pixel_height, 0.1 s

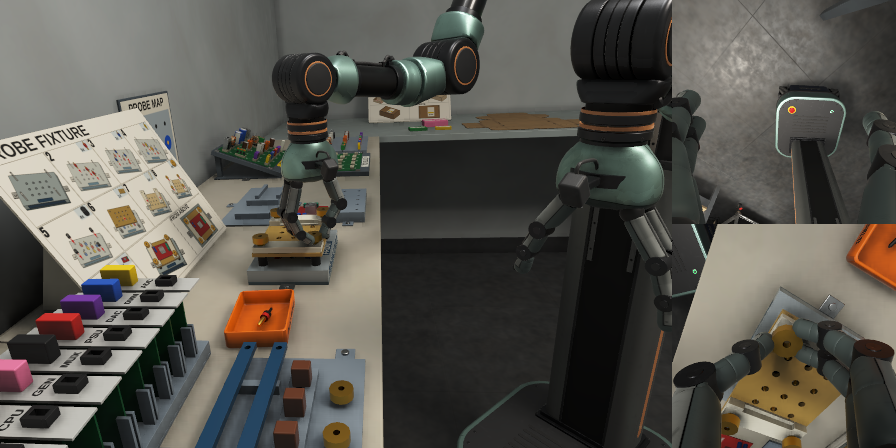R -47 266 688, 0 100 0, -88 0 -48, 15, tips 0 -16 145, 12 15 146, -12 16 146. L 250 234 423, 0 100 0, -61 0 79, 126, tips 0 75 145, 12 -74 147, -12 -74 147. Base. Camera 348, -2 35 94, 100 5 0

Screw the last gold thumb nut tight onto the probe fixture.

R314231083500558500486t500516493i500488496m500488496 L589282114500500500500 B500500500
